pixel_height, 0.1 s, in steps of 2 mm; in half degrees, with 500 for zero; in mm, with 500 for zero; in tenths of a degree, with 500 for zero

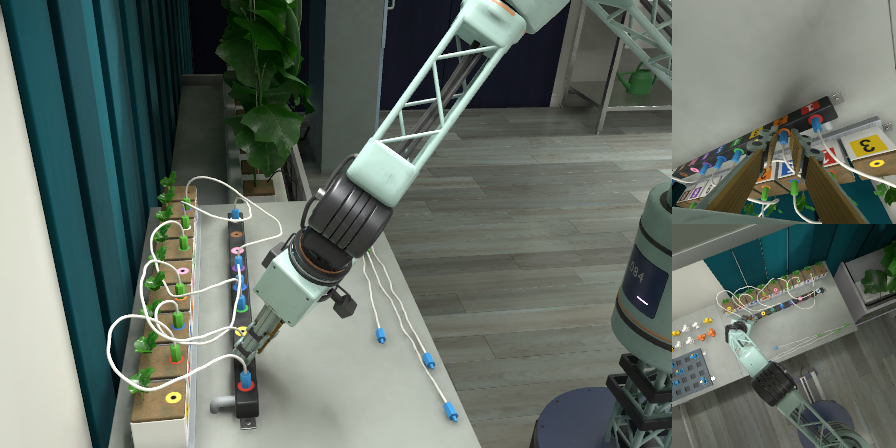R -111 696 829, -43 87 25, -51 0 -86, 25. Base. Camera 1583, 2 49 87, 100 -4 0

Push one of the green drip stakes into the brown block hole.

R251344443500500500505 B500500500
